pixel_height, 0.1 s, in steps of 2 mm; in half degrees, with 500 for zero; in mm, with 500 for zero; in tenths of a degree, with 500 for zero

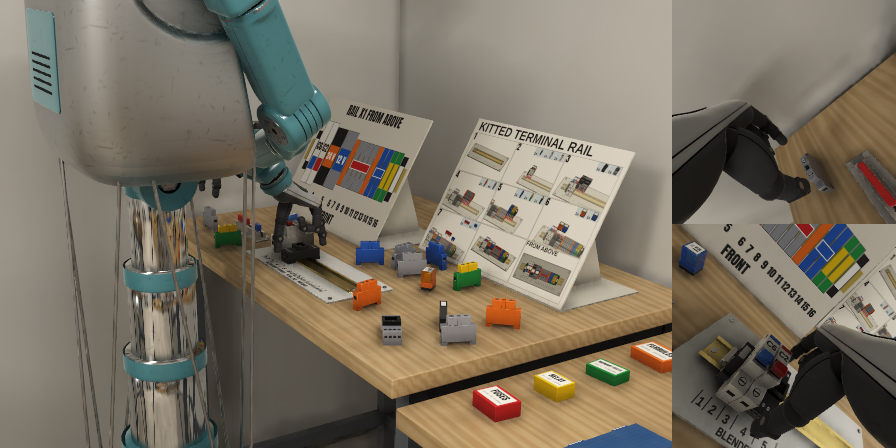R -72 541 1771, -1 100 -1, 87 1 49, 59, tips 14 -4 124, 14 96 125, 6 44 69. L -288 489 2019, 0 100 0, 55 0 -84, 35, tips 15 -13 125, 15 -81 126, 6 -43 74. Base. Camera 1402, 0 27 96, 100 0 0

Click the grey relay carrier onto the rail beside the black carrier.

R311233442500491500502t501498500i500503500m500500505 L208188456500500500501t500500500i500500500m500500500 B500500500
